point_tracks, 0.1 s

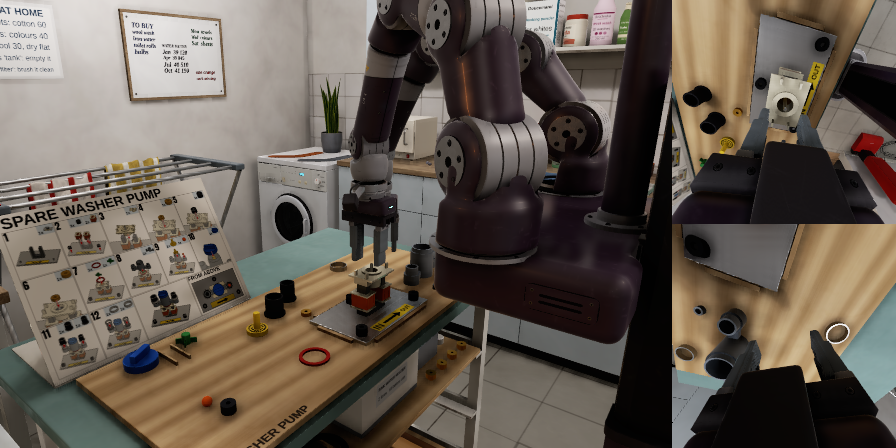R 98 51 1168, 1 96 28, -99 -3 15, 72. L 65 64 959, 1 96 29, 81 16 -57, 42. Base. Camera 482, -1 -96 -29
0: (376.1, 195.5, 1.134)
1: (394.8, 244.6, 1.161)
2: (356.7, 243.2, 1.175)
10: (367.9, 196.4, 0.924)
11: (380.8, 258.3, 0.942)
12: (354.6, 252.1, 0.977)
base: (0.000, 0.000, 0.000)

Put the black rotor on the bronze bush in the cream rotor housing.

0: (376.0, 195.5, 1.133)
1: (394.8, 244.5, 1.161)
2: (356.6, 243.2, 1.174)
10: (355.2, 193.5, 0.887)
11: (370.0, 257.3, 0.908)
12: (340.9, 252.2, 0.936)
